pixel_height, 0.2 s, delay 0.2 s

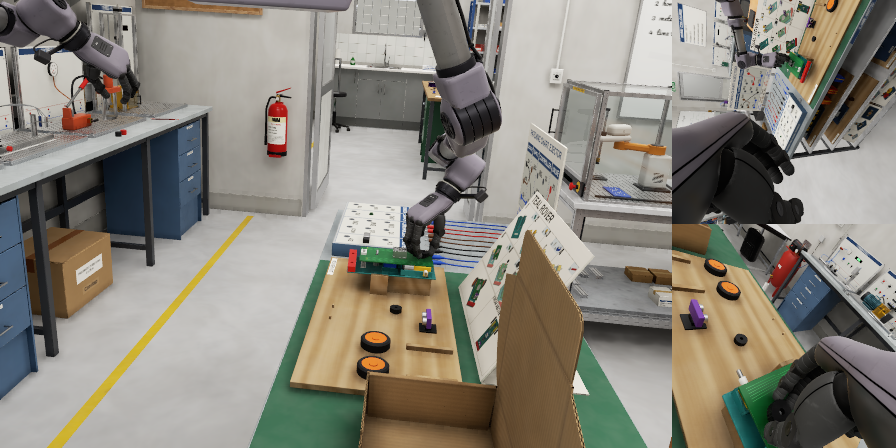R 236 487 1305, 0 100 0, -90 0 -43, 21, tips 15 28 125, 22 64 126, 5 63 126, -11 40 66, -27 37 59. L -476 166 1321, -10 76 64, -99 -11 -2, 24, tips 15 -27 124, 22 -66 125, 5 -67 125, -11 -40 66, -27 -38 59. Base. Camera 597, 2 31 95, 100 -6 0

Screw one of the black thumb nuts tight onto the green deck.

R423251109500500500482t501521494i499492497m500492497r500501496l500500497 L114094431500500500501t500500500i500500500m500499500r500500500l500500500 B500500500
